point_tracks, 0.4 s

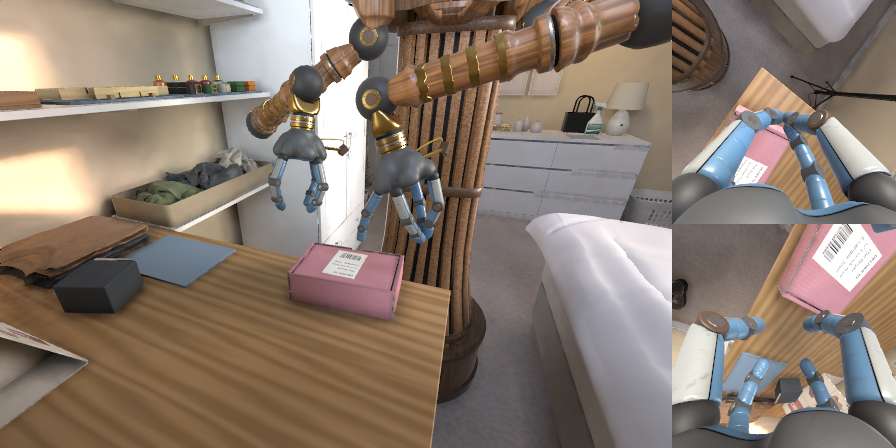R -105 -57 797, -12 97 23, -54 13 -83, 80, tips 0 -50 179, 50 0 179, 0 50 179, -49 0 179. L 179 16 657, 36 91 22, 81 -18 -56, 132, tips 0 10 179, 13 -1 181, 0 -141 160, -13 0 181. Base. Camera 1235, -1 -91 -42
0: (298.7, 153.3, 0.770)
1: (306.3, 199.5, 0.839)
2: (280.9, 202.2, 0.756)
3: (0.000, -0.050, 0.179)
4: (0.050, 0.000, 0.179)
5: (0.000, 0.050, 0.179)
6: (-0.049, 0.000, 0.179)
10: (402.1, 177.4, 0.630)
11: (456.6, 224.1, 0.615)
12: (387.4, 236.4, 0.699)
13: (0.000, 0.010, 0.179)
14: (0.013, -0.001, 0.181)
15: (0.000, -0.141, 0.160)
16: (-0.013, 0.000, 0.181)
base: (0.000, 0.000, 0.000)

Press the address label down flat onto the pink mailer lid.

0: (298.6, 153.3, 0.770)
1: (306.2, 199.6, 0.839)
2: (280.8, 202.2, 0.757)
5: (0.000, 0.050, 0.180)
6: (-0.050, 0.000, 0.179)
10: (394.9, 184.7, 0.648)
11: (447.6, 230.2, 0.633)
12: (381.4, 241.5, 0.717)
14: (0.010, 0.000, 0.179)
16: (-0.010, 0.000, 0.179)
